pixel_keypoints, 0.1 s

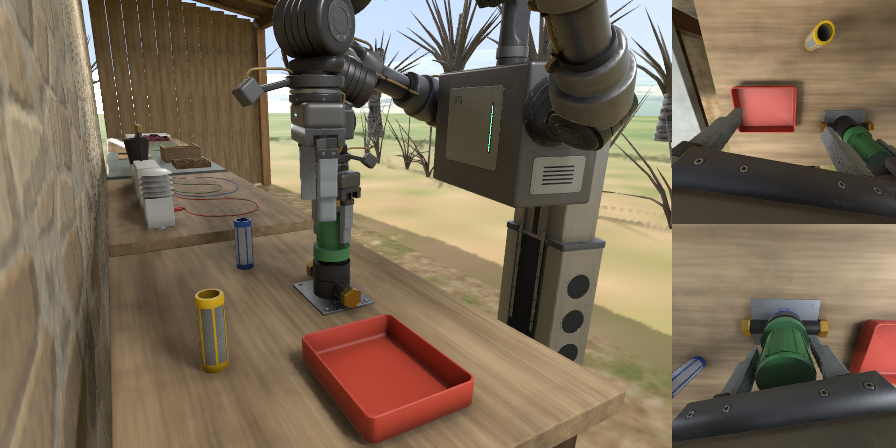R -8 15 837, 0 96 27, 66 20 -72, 69. L -25 -31 557, 0 96 27, -24 -26 93, 110. Base. Camera 373, 0 -96 -27

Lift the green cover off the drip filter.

R495418500491501511498521487 L479319500 B500500500
